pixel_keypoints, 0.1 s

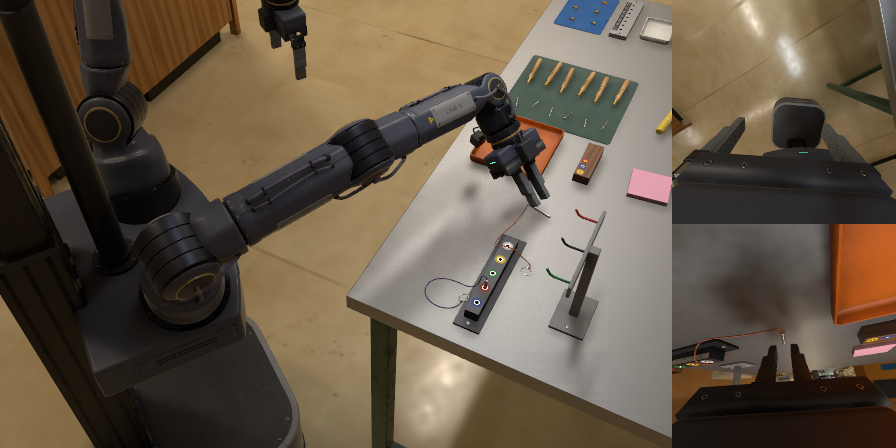R 387 -52 1411, 50 85 15, 74 -52 43, 18. L -95 -330 1454, 4 67 74, 44 65 -62, 110. Camera 1055, -4 -67 -74

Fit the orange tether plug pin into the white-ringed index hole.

R669386507691474506706458507 L446169500
